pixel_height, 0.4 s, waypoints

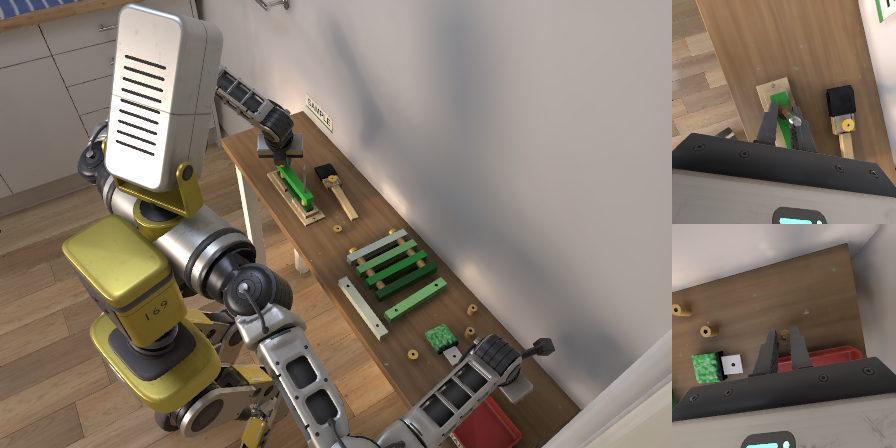R 352 922 401, 36 91 22, 52 0 -85, 16. L -120 887 989, -1 90 43, 100 0 3, 17. Base. Camera 973, 2 76 65, 100 -2 0

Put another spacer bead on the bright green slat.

R500375055500499501484 L282160085499501500483 B500500500
